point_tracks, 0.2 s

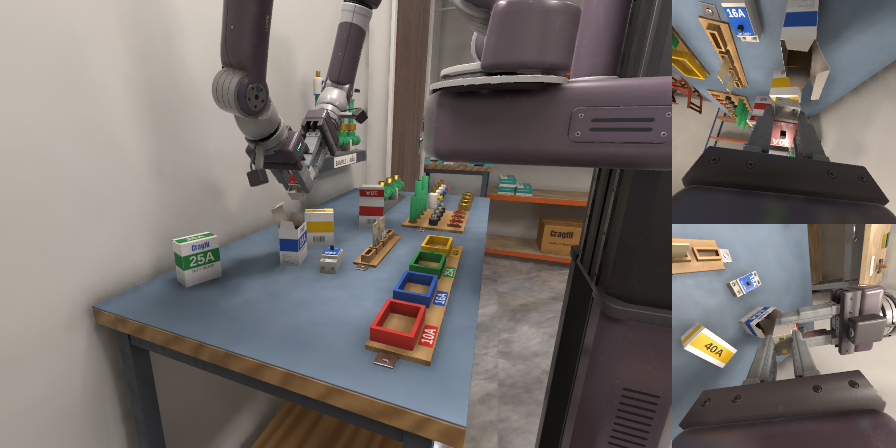R -59 -116 722, -28 86 -43, -29 -50 -81, 24. L -75 -80 693, 29 51 81, -91 -10 39, 31. Base. Camera 1121, 0 -96 -28
0: (323.5, 124.5, 0.773)
1: (310.5, 173.6, 0.740)
2: (302.8, 160.1, 0.704)
10: (270.8, 140.7, 0.596)
11: (286.5, 182.1, 0.703)
12: (308.5, 183.5, 0.683)
base: (0.000, 0.000, 0.000)

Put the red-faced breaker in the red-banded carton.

0: (323.4, 124.4, 0.774)
1: (310.1, 172.8, 0.738)
2: (303.3, 160.8, 0.706)
10: (270.9, 140.6, 0.596)
11: (282.1, 181.7, 0.708)
12: (313.2, 183.6, 0.680)
